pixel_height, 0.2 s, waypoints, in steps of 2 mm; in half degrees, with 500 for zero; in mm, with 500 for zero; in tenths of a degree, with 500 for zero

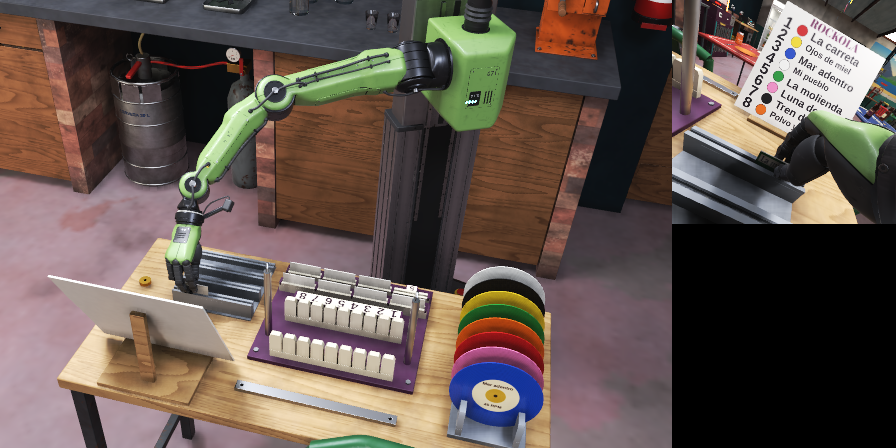R -282 1114 1218, 9 98 -20, -27 -17 -95, 0, tips 15 39 125, 24 53 125, 6 53 125, -10 40 66. Base. Camera 1956, 2 60 80, 100 -4 0

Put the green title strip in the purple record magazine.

R191285421500500500500t502517493i498493497m500492496r500500497 B500500500
